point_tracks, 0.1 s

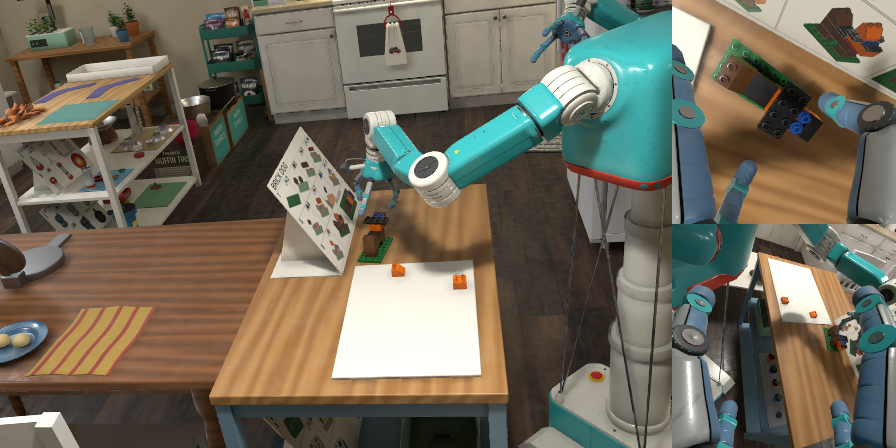R 578 -444 1802, -42 81 -40, -66 3 75, 126, tips 0 -73 123, 72 0 123, 0 72 123, -72 0 123. L 104 -62 1825, -2 85 52, -89 -25 38, 74, tips 0 44 124, 90 0 114, 0 -44 123, -96 0 109. Base. Camera 912, -14 -88 -45
0: (570.8, 20.2, 1.851)
1: (583.7, 46.0, 1.747)
2: (533.0, 58.0, 1.857)
3: (0.000, -0.073, 0.123)
4: (0.072, 0.000, 0.123)
5: (0.000, 0.072, 0.123)
6: (-0.072, 0.000, 0.123)
10: (376.8, 158.2, 1.763)
11: (358.3, 195.2, 1.843)
12: (391.0, 203.7, 1.807)
13: (0.000, 0.044, 0.124)
14: (0.090, 0.000, 0.114)
15: (0.000, -0.044, 0.123)
16: (-0.096, 0.000, 0.109)
base: (0.000, 0.000, 0.000)

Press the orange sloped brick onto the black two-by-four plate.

0: (570.8, 20.2, 1.851)
1: (583.7, 46.0, 1.748)
2: (533.0, 58.0, 1.857)
10: (383.0, 154.1, 1.740)
11: (359.8, 186.9, 1.827)
12: (390.7, 200.7, 1.792)
13: (0.000, 0.043, 0.124)
14: (0.093, 0.000, 0.111)
16: (-0.095, 0.000, 0.109)
